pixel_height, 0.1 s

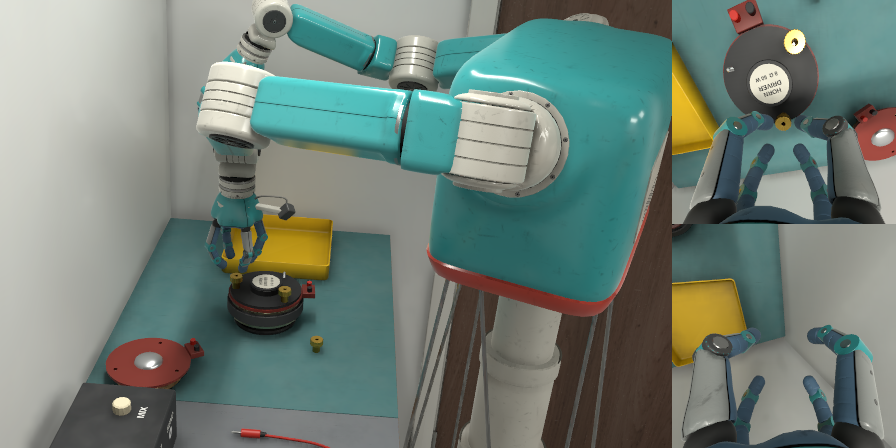R -180 502 1479, -41 91 8, -55 -32 77, 70, tips 0 -42 124, 41 0 123, 0 42 123, -42 0 123. L -125 681 1238, 1 100 1, 50 0 -87, 36, tips 0 25 123, 25 0 123, 0 -25 123, -24 0 123. Base. Camera 801, 3 44 90, 100 -7 0

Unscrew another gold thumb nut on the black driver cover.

R221112299500500500499i500500499m500500499r500500499 L236261114500500500494t500495499i493500498m500506498r506500498 B500500500
